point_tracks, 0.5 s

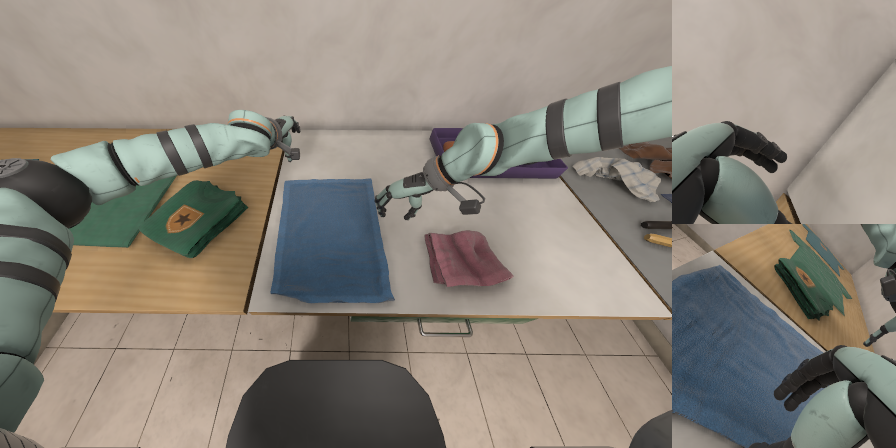R 133 -23 502, 0 58 81, -97 -20 14, 39, tips 13 13 104, 17 65 105, 3 66 105. L -117 -219 610, 9 22 97, -18 96 -21, 75, tips 13 4 105, 17 -83 105, 4 -83 105. Base. Head 0 45. Camera 1328, 0 -58 -81
0: (408.8, 171.9, 0.405)
1: (407.9, 215.5, 0.498)
2: (381.1, 210.5, 0.506)
3: (0.013, 0.013, 0.104)
4: (0.017, 0.065, 0.105)
5: (0.003, 0.066, 0.105)
10: (277.0, 111.6, 0.493)
11: (288.3, 158.5, 0.600)
12: (295.8, 127.5, 0.620)
13: (0.013, 0.004, 0.105)
14: (0.017, -0.083, 0.105)
15: (0.004, -0.083, 0.105)
base: (0.000, 0.000, 0.000)
head: (-0.001, 0.787)

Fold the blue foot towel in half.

0: (408.7, 172.1, 0.405)
1: (407.9, 215.7, 0.498)
2: (381.0, 210.6, 0.506)
10: (276.5, 133.4, 0.543)
11: (282.7, 183.2, 0.613)
12: (288.3, 160.6, 0.668)
13: (0.013, 0.005, 0.105)
head: (-0.002, 0.788)
